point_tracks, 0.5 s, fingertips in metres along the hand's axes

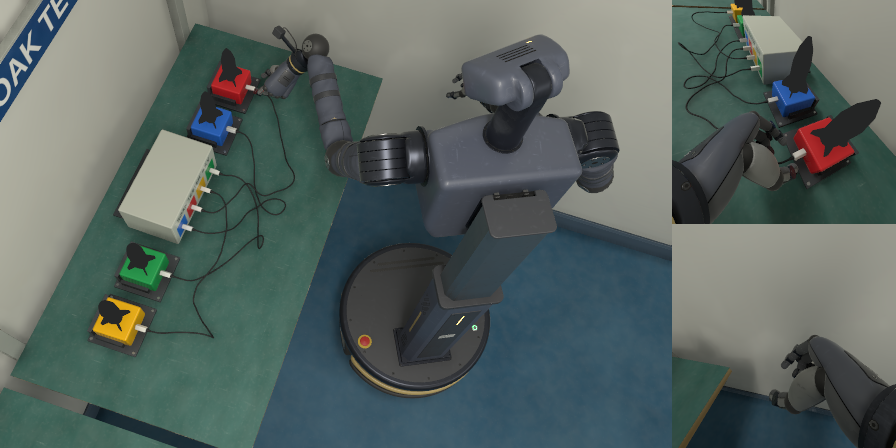R 331 -385 1819, -64 8 76, 37 -84 40, 23, tips 15 21 125, 15 73 125, 6 44 74, -10 40 66, -21 40 59. L -214 -405 1851, -53 -12 84, 44 -89 15, 19, tips 16 -23 124, 15 -71 125, 7 -44 66, -10 -41 59, -22 -41 54. Base. Camera 1635, 5 -40 -91
0: (487.6, 75.6, 1.727)
1: (450.4, 92.1, 1.810)
2: (454.9, 80.6, 1.827)
3 thumb: (0.015, 0.021, 0.125)
4 index: (0.015, 0.073, 0.125)
5 middle: (0.006, 0.044, 0.074)
6 ring: (-0.010, 0.040, 0.066)
7 little: (-0.021, 0.040, 0.059)
10: (279.5, 79.1, 1.751)
11: (263.3, 76.0, 1.854)
12: (257.1, 87.6, 1.849)
13 thumb: (0.016, -0.023, 0.124)
14 index: (0.015, -0.071, 0.125)
15 middle: (0.007, -0.044, 0.066)
16 ring: (-0.010, -0.041, 0.059)
17 little: (-0.022, -0.041, 0.054)
base: (0.000, 0.000, 0.000)

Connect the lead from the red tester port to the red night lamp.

0: (487.4, 75.6, 1.727)
1: (450.2, 92.1, 1.810)
2: (454.8, 80.6, 1.827)
7 little: (-0.021, 0.040, 0.060)
10: (285.0, 78.1, 1.698)
11: (281.0, 71.6, 1.810)
12: (268.9, 80.2, 1.806)
13 thumb: (0.016, -0.022, 0.124)
14 index: (0.015, -0.073, 0.125)
15 middle: (0.007, -0.043, 0.074)
16 ring: (-0.010, -0.041, 0.065)
17 little: (-0.022, -0.040, 0.058)
